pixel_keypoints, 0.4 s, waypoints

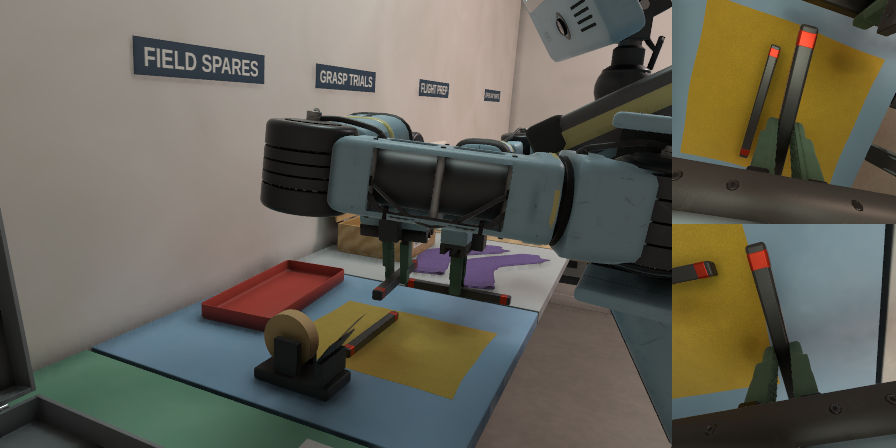R 228 118 1061, -3 98 22, 44 -18 88, 15. L 103 85 940, 4 93 36, 91 11 -39, 15. Base. Camera 1199, 4 -98 -21

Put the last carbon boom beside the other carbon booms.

R624499500616595502620588497 L560546521569644520555640518 B499500500
